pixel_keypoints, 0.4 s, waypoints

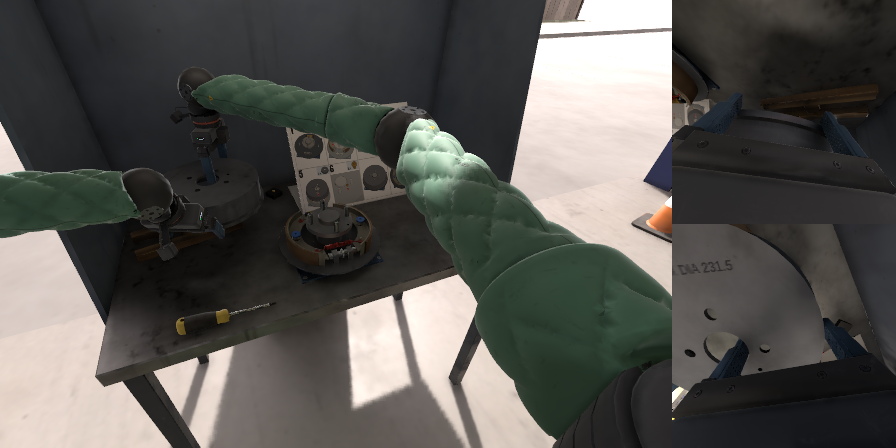R -321 -152 877, 0 80 60, 3 -60 80, 97. L -327 20 748, 1 34 94, -100 -2 1, 110. Base. Head -29 36. Camera 1399, 1 -80 -60

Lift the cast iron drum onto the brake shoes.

R404342458402424465420397457 L346461475354484497404498462 B500500500 E501500
